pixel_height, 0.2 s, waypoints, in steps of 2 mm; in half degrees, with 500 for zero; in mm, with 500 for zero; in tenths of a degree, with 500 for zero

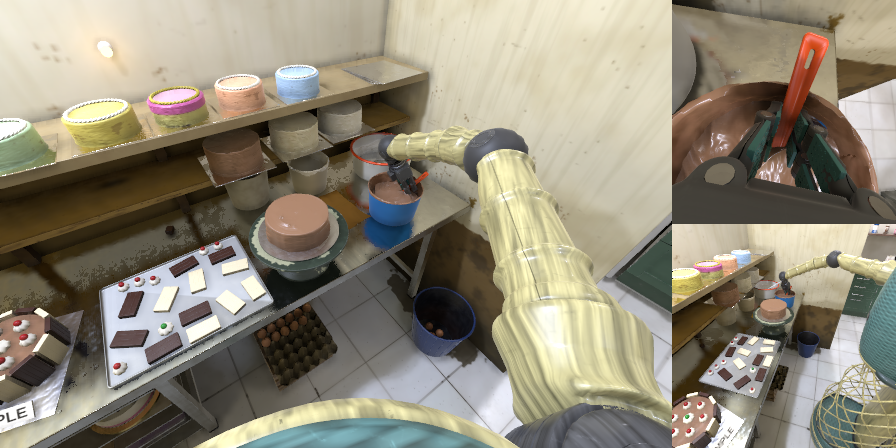R 297 712 970, 46 87 16, 34 -1 -94, 18. Base. Camera 1641, 0 69 73, 100 0 0

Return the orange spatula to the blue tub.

R408187465500500500514 B500500500
